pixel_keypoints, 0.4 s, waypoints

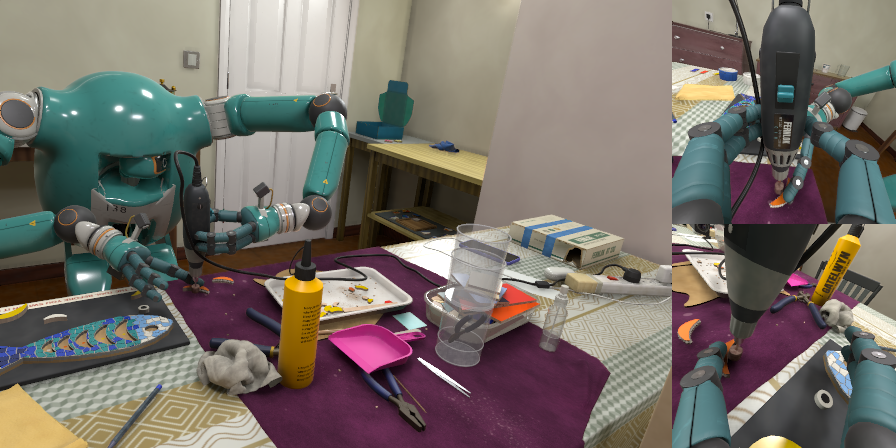R -285 110 859, 87 47 -15, -15 -3 -99, 126, tips 0 -74 146, 12 74 147, -12 74 146. L -247 15 861, -87 16 -47, -49 -48 73, 39, tips 0 28 145, 12 -29 146, -12 -28 146. Base. Camera 450, 11 -94 -32

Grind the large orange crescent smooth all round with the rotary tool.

R289549503359594501320603501t500498499m500500501 L427495500361502494368520507t500469486i500526491m500527490
